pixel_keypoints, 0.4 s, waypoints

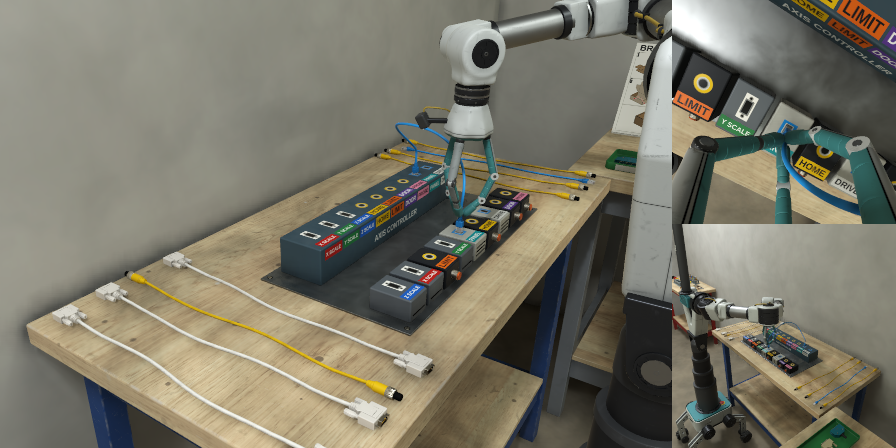R 233 -26 1128, 0 91 41, 57 -34 75, 2, tips 0 -6 198, 7 3 198, -7 3 198. Base. Camera 532, 0 -91 -41

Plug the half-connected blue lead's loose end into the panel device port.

R628395504619490502625482506t500496502i502503502m499502502 B500500500
